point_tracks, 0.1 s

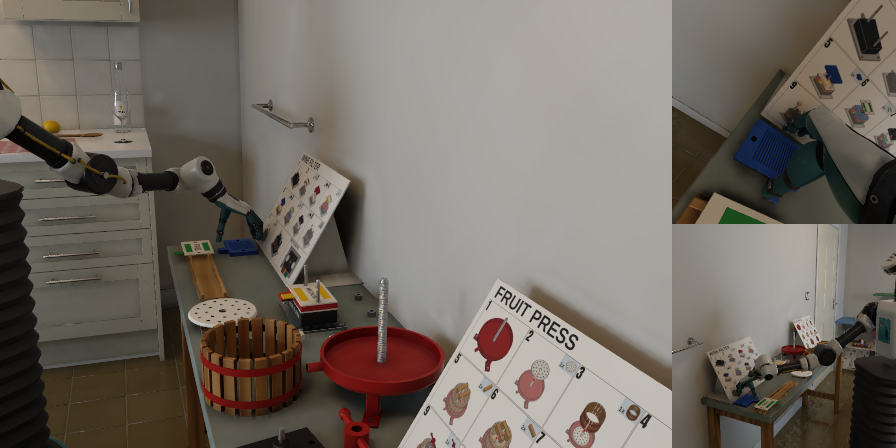R -280 35 1899, -1 96 27, 95 -8 30, 92, tips 15 -8 124, 20 97 127, 4 102 125, -12 102 121, -28 101 104. Base. Camera 596, 1 -96 -27
0: (235.8, 194.5, 1.866)
1: (217.5, 236.9, 1.882)
2: (256.4, 233.7, 1.915)
3: (0.015, -0.008, 0.124)
4: (0.020, 0.097, 0.127)
5: (0.004, 0.102, 0.125)
6: (-0.012, 0.102, 0.121)
7: (-0.028, 0.101, 0.104)
base: (0.000, 0.000, 0.000)

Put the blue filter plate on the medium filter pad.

0: (236.1, 194.6, 1.865)
1: (217.9, 237.0, 1.881)
2: (256.8, 233.8, 1.915)
4: (0.021, 0.101, 0.125)
7: (-0.028, 0.101, 0.105)
